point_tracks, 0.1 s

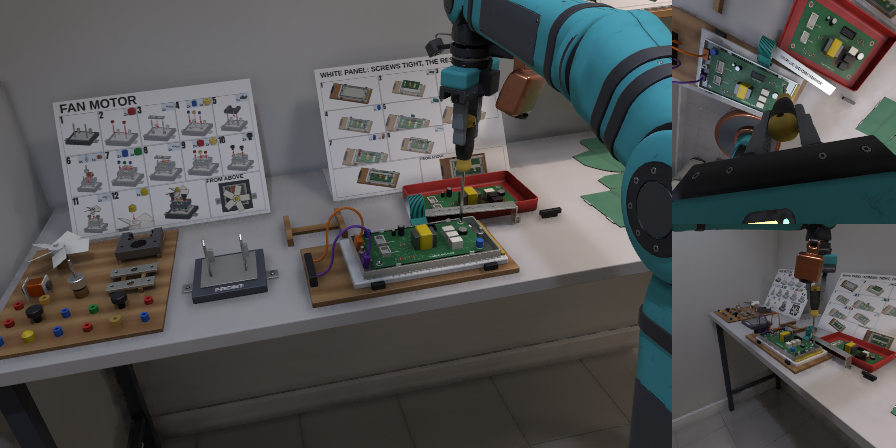R 224 -156 935, 5 86 51, 66 -41 63, 31. Camera 566, -8 -86 -50
0: (470.2, 62.8, 0.874)
1: (456.9, 137.5, 0.919)
2: (472.1, 128.4, 0.951)

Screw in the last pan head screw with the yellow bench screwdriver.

0: (470.3, 60.7, 0.875)
1: (464.3, 133.4, 0.926)
2: (464.9, 129.3, 0.943)
